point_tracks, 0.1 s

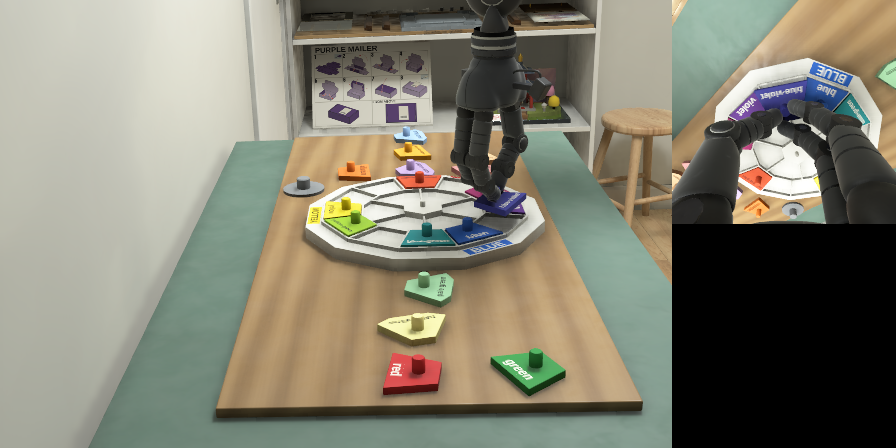R 216 -59 1286, 4 93 36, -74 27 -62, 0, tips 0 -13 176, 15 14 179, -15 2 175. Base. Camera 510, -4 -93 -36
0: (491.6, 96.2, 1.243)
1: (494.5, 179.1, 1.292)
2: (485.4, 182.6, 1.280)
3: (0.000, -0.013, 0.176)
4: (0.015, 0.014, 0.179)
5: (-0.015, 0.002, 0.175)
base: (0.000, 0.000, 0.000)

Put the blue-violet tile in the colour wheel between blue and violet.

0: (491.5, 97.5, 1.243)
1: (494.2, 180.4, 1.292)
2: (485.1, 183.9, 1.280)
3: (0.000, -0.003, 0.171)
4: (0.015, -0.001, 0.173)
5: (-0.015, 0.001, 0.174)
